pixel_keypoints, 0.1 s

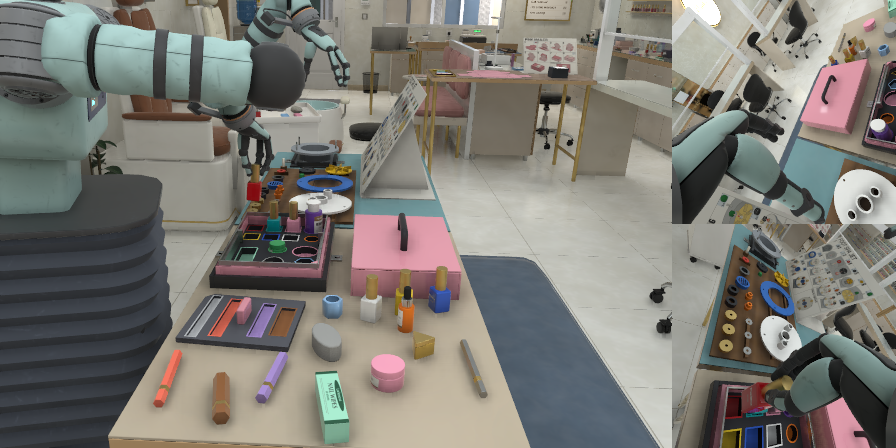R -167 -111 1202, -6 94 33, 62 -22 75, 11, tips 12 27 104, 18 50 106, 3 51 106. L -29 -311 1273, -2 94 35, -84 -20 50, 81, tips 13 10 103, 18 -89 104, 3 -90 105. Base. Camera 466, 2 -94 -35

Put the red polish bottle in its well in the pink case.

R419332501414420504421419497t500509497i499495499m500495498 L486197500
